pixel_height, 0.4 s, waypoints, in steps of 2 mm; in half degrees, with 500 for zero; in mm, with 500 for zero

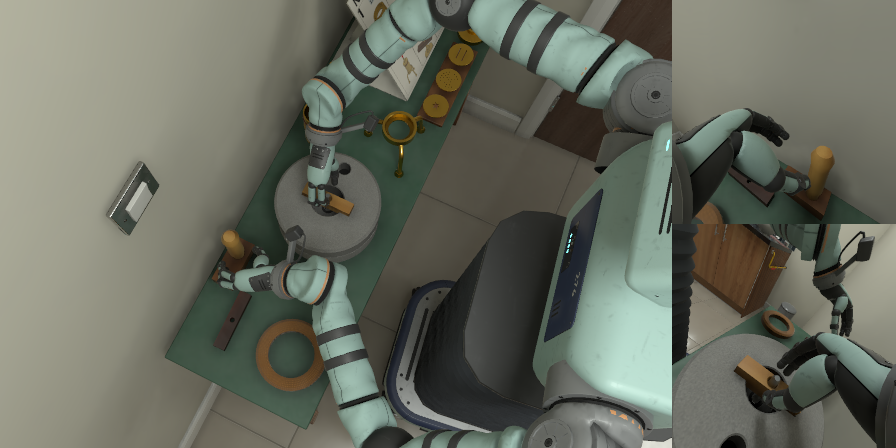R -13 1228 448, 17 97 -15, -43 -7 -90, 32, tips 12 17 105, 17 62 105, 3 61 105. L -173 1198 307, -35 71 62, 87 0 49, 51, tips 12 -7 105, 18 -71 106, 4 -71 106. Camera 2119, 0 95 30, 100 0 0

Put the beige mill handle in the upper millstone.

R346154464508502510501t501500500i500500500m500500500 L240258460500500500501t500500500i500499500m500500500
